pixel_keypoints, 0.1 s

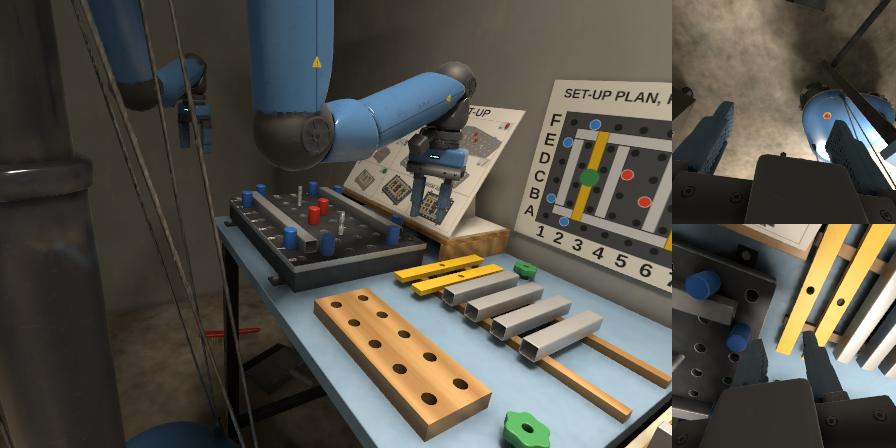R 173 -22 687, -9 93 35, 88 24 -42, 37. L -426 -234 1109, -9 94 34, 81 27 -52, 94. Base. Camera 331, 9 -94 -34

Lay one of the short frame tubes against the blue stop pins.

R630397423602492438631506415 L358322500371388500349379500 B500500500
